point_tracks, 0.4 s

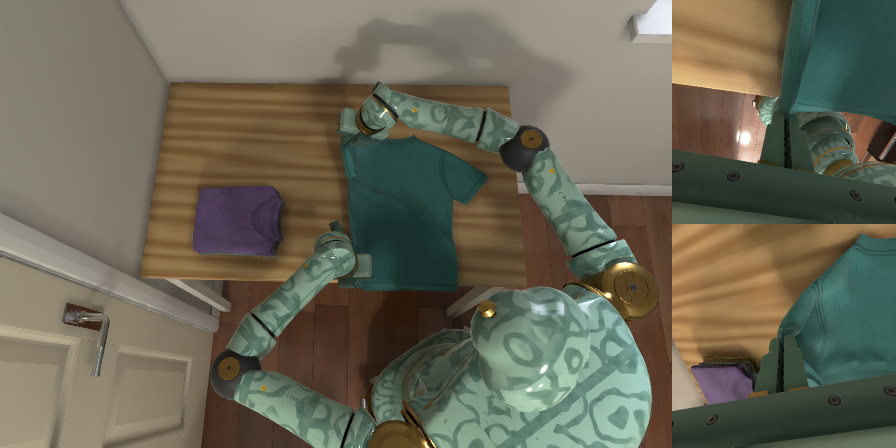R 27 -207 1190, -36 17 92, 93 14 34, 3. L 48 124 1160, 25 30 92, 97 -5 -24, 3. Base. Camera 2015, -3 -31 -95
0: (366.4, 121.1, 1.080)
1: (341.5, 137.8, 1.187)
2: (350.2, 139.7, 1.194)
10: (343.5, 263.5, 1.050)
11: (359.9, 274.8, 1.157)
12: (350.4, 275.0, 1.163)
base: (0.000, 0.000, 0.000)

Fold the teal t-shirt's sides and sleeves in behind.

0: (355.7, 127.5, 1.103)
1: (331.6, 142.2, 1.209)
2: (339.2, 143.8, 1.216)
10: (333.4, 265.6, 1.071)
11: (349.4, 276.7, 1.179)
12: (340.8, 276.8, 1.184)
